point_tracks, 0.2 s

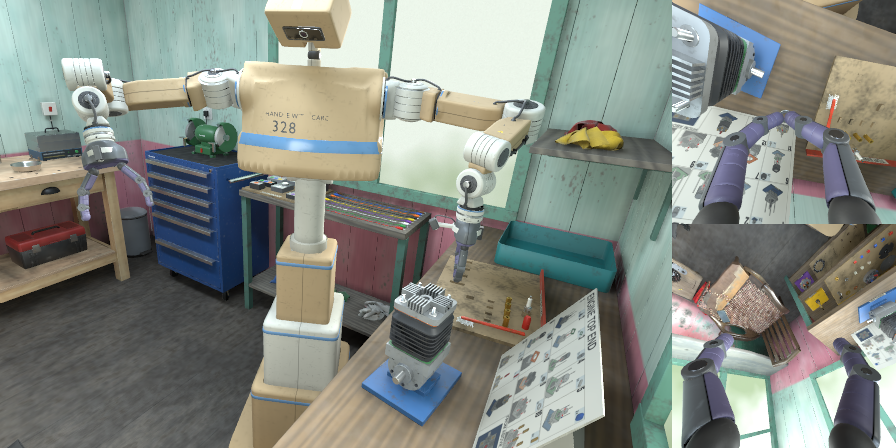R -491 -38 870, 25 97 1, 95 -25 18, 120, tips 0 -68 146, 0 68 147. L 297 126 947, -7 93 36, 24 -33 91, 0, tips 0 9 146, 0 -8 146. Base. Camera 1519, 6 -93 -36
0: (103.3, 154.5, 0.869)
1: (83.8, 213.7, 0.858)
2: (149.1, 199.0, 0.883)
3: (0.000, -0.068, 0.146)
4: (0.000, 0.068, 0.147)
10: (465.4, 229.0, 0.904)
11: (456.0, 272.6, 0.956)
12: (456.3, 276.3, 0.938)
13: (0.000, 0.009, 0.146)
14: (0.000, -0.008, 0.146)
base: (0.000, 0.000, 0.000)

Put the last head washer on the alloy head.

0: (103.3, 154.5, 0.869)
1: (83.8, 213.8, 0.858)
2: (149.1, 199.0, 0.883)
4: (0.000, 0.067, 0.147)
10: (466.6, 222.5, 0.856)
11: (455.8, 268.3, 0.910)
12: (457.2, 272.4, 0.891)
13: (0.000, 0.004, 0.143)
14: (0.000, -0.001, 0.143)
